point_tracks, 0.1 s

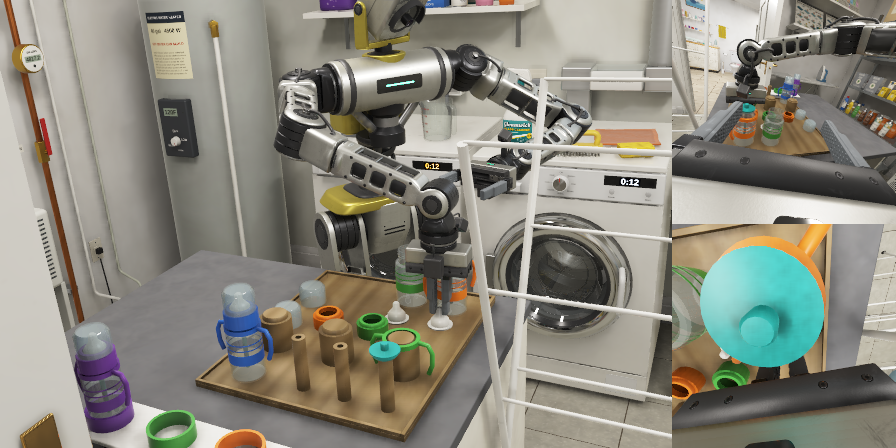R 190 151 1277, 7 93 35, 92 8 -38, 12. L 256 -72 1429, -72 31 -63, -69 -20 69, 110. Base. Camera 655, -8 -93 -36
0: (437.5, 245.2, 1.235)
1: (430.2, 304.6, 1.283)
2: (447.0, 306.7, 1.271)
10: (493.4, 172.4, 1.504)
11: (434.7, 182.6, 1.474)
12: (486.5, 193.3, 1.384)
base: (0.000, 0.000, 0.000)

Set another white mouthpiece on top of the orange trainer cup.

0: (437.4, 239.0, 1.231)
1: (433.0, 299.2, 1.277)
2: (443.8, 300.5, 1.269)
10: (493.4, 172.4, 1.504)
11: (434.7, 182.5, 1.474)
12: (486.5, 193.2, 1.384)
